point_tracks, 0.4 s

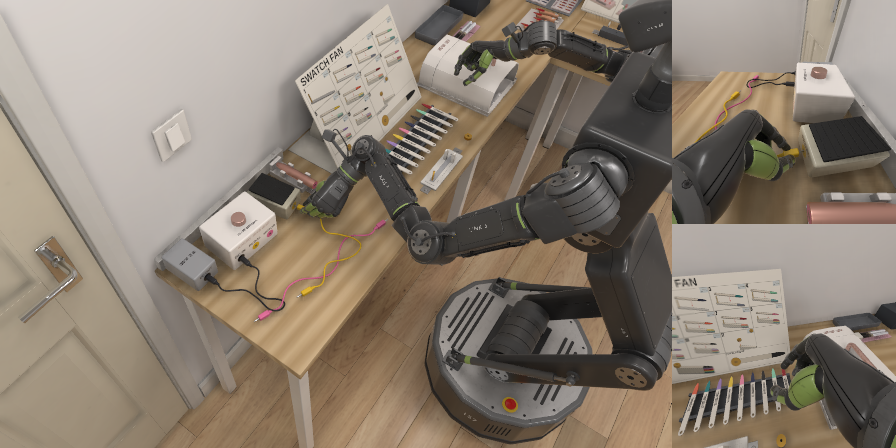R 344 -401 1480, -55 68 48, -43 -73 54, 17, tips 15 25 125, 15 69 125, 7 43 75, -10 40 66, -22 39 60. L -78 -41 1394, -58 32 74, 32 -75 58, 0, tips 16 -35 124, 16 -56 126, 7 -45 62, -11 -43 56, -22 -42 51. Base. Camera 1119, 1 -60 -80
0: (492.2, 37.7, 1.422)
1: (465.4, 79.0, 1.470)
2: (458.0, 71.2, 1.490)
3: (0.015, 0.025, 0.125)
4: (0.015, 0.069, 0.125)
5: (0.007, 0.043, 0.075)
6: (-0.010, 0.040, 0.066)
7: (-0.022, 0.039, 0.060)
10: (331.6, 189.5, 1.305)
11: (305.7, 204.0, 1.400)
12: (302.9, 209.7, 1.388)
13: (0.016, -0.035, 0.124)
14: (0.016, -0.056, 0.126)
15: (0.007, -0.045, 0.062)
16: (-0.011, -0.043, 0.056)
17: (-0.022, -0.042, 0.051)
base: (0.000, 0.000, 0.000)

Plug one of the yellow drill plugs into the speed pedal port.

0: (492.2, 37.7, 1.422)
1: (465.5, 79.1, 1.470)
2: (457.9, 71.1, 1.490)
3: (0.015, 0.025, 0.124)
7: (-0.021, 0.039, 0.059)
10: (324.3, 186.2, 1.311)
11: (298.9, 201.0, 1.405)
12: (296.2, 206.8, 1.394)
13: (0.019, -0.048, 0.120)
14: (0.019, -0.040, 0.120)
16: (-0.010, -0.043, 0.056)
17: (-0.022, -0.042, 0.050)
